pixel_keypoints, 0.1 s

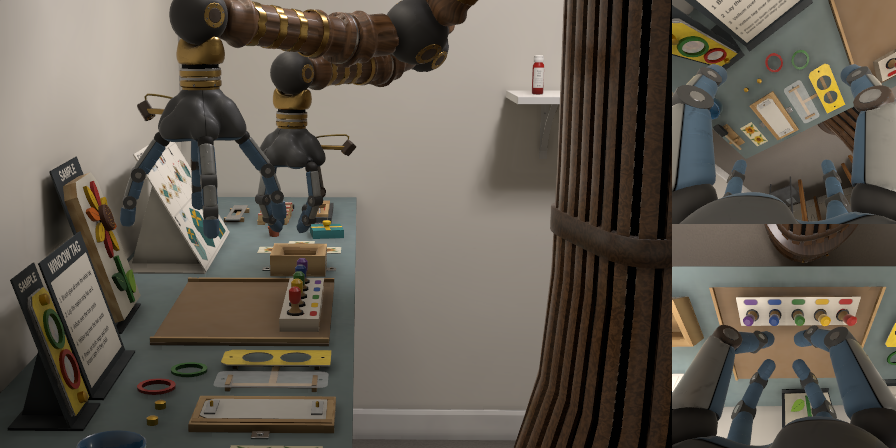R -87 -6 2011, -2 98 19, -72 12 -68, 46, tips 0 -33 179, 33 0 179, 0 33 179, -33 0 179. L -192 -17 1530, 0 98 20, -20 -19 96, 195, tips 0 110 179, 110 0 179, 0 -110 179, -110 0 179. Base. Camera 1365, 0 -98 -20

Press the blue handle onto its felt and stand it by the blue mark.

R455399499468489500439496499t500501500i500500500m500500500r500500500 L366359500 B500500500
